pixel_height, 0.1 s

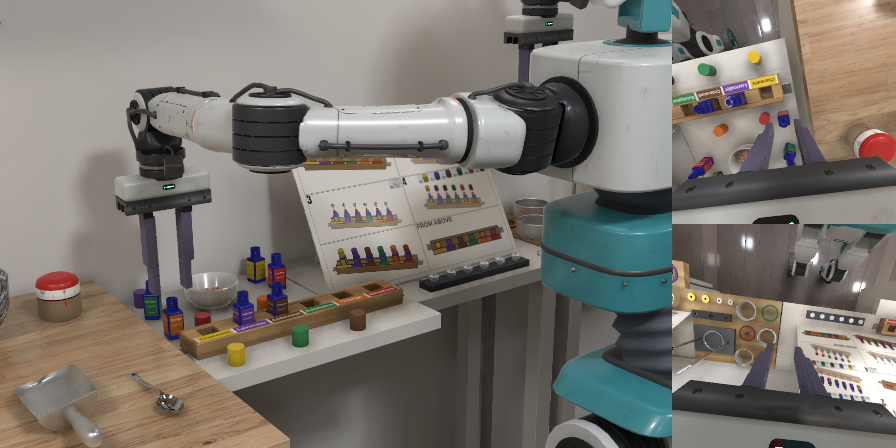R 363 292 1693, 0 100 0, -84 0 -55, 38. L -255 476 1289, 0 100 0, -86 0 -51, 38. Base. Camera 554, -1 29 96, 100 2 0

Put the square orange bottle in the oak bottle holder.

R535106261 L170284074500500500500 B500500500
